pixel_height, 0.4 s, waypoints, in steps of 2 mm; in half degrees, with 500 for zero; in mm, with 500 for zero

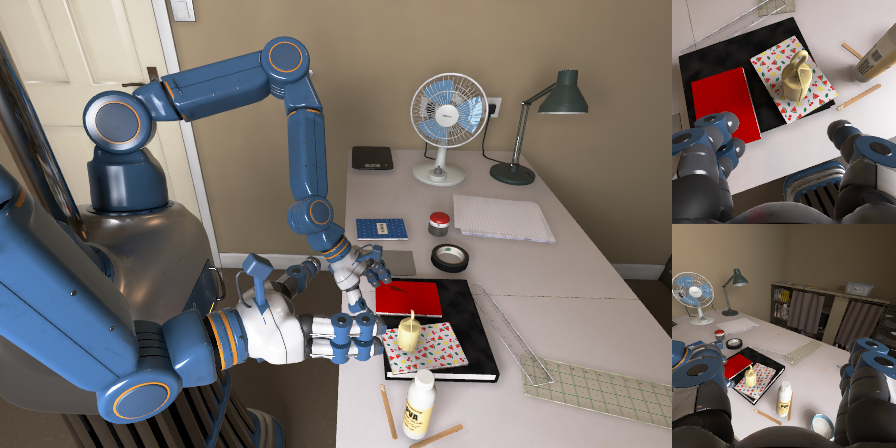R -3 346 345, 86 7 50, 50 -4 -86, 115, tips 0 -72 116, 15 70 117, -15 70 117. L 77 598 612, 59 79 -18, -33 2 -95, 82, tips 0 53 117, 15 -52 118, -15 -52 118. Camera 1477, 0 56 83, 100 0 0

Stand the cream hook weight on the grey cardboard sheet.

R332298566500500500500 L376305440493498488499t500499500i500500500m500500500
